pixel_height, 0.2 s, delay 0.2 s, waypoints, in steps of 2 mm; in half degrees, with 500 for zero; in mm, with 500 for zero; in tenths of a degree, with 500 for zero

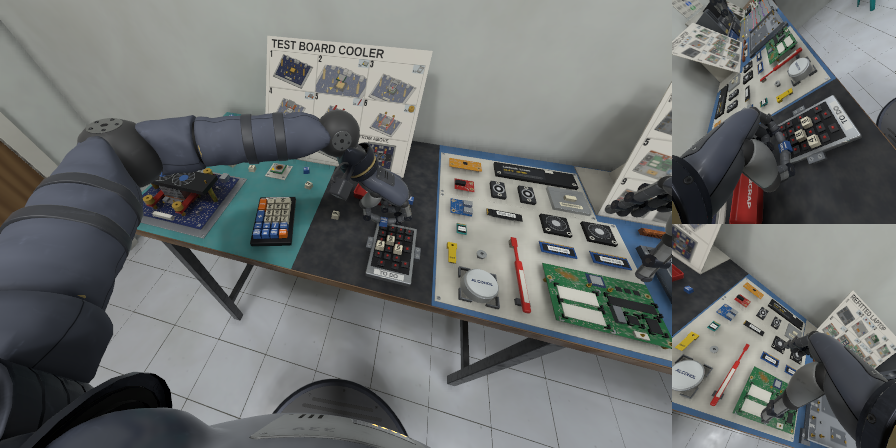R 420 299 212, 0 100 1, 33 -1 95, 96, tips 15 -12 123, 21 106 124, 4 106 125, -13 107 122, -28 104 102. L 102 435 348, -1 100 0, -99 -1 14, 4, tips 18 -33 106, 19 -60 108, 7 -43 65, -9 -41 58, -21 -41 53. Base. Camera 1336, 0 78 62, 100 0 0

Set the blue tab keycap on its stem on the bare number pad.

R630236519 L394222443501514500496t501498498i501504498m500499499r499499499l500500500 B500500500
